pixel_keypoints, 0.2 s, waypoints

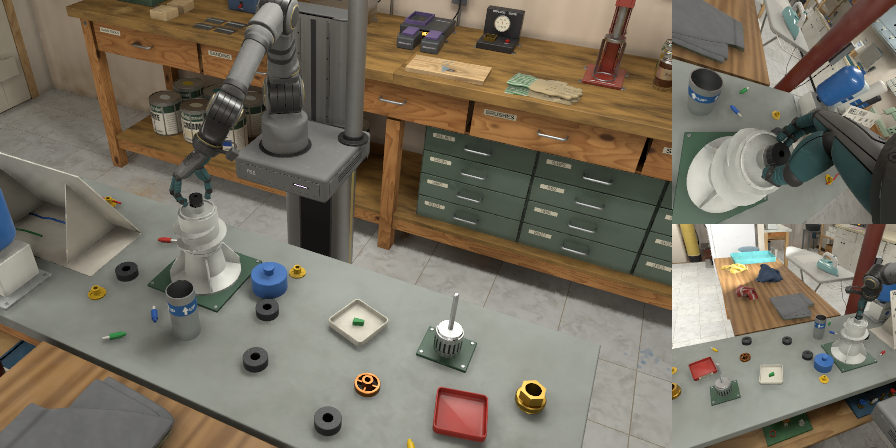R -314 -59 1389, 8 78 62, -95 26 -20, 38, tips 13 14 105, 20 65 105, 6 65 105. Base. Camera 1014, 2 -80 -60

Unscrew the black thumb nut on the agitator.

R348388503371462489348457510t501500500i500500500m500500500
